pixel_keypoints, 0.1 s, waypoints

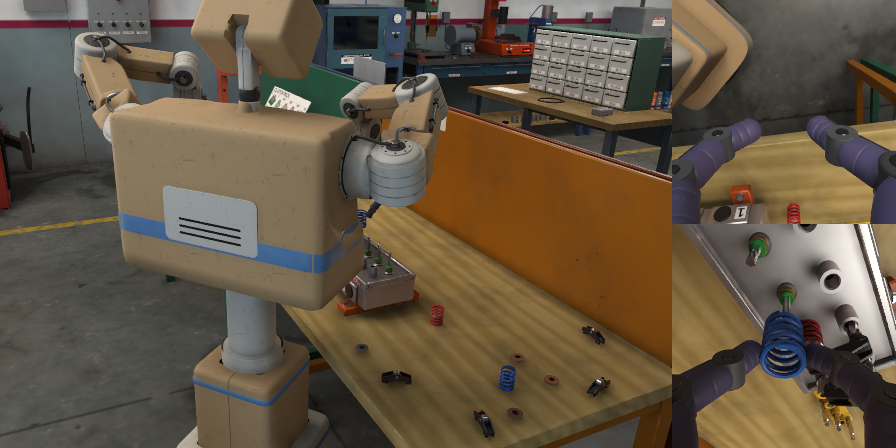R 65 -29 1606, -1 84 54, -100 -5 7, 25, tips 0 -22 146, 0 20 146. L -372 -96 1628, -2 93 36, -34 -35 87, 30, tips 0 23 146, 0 -23 147. Base. Camera 750, 3 -93 -37

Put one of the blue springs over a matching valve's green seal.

R524437507529498507517497507t500509497i500487496 L355377500357438502359449498i500500500 B500500500
